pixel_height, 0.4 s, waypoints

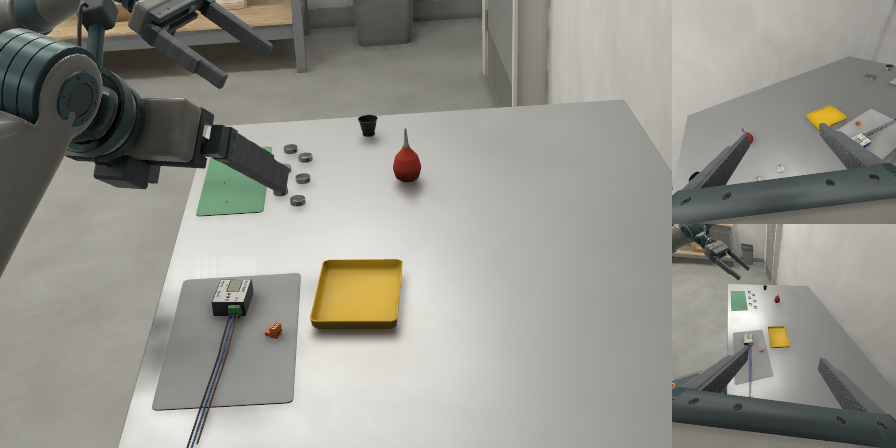R -148 415 901, 33 63 71, 92 -5 -38, 128. L -180 518 1514, 78 51 -37, -43 0 -90, 128. Camera 767, -3 47 88, 100 7 0

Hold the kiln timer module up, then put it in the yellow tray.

R212177342500499500442 L240069242501507500448
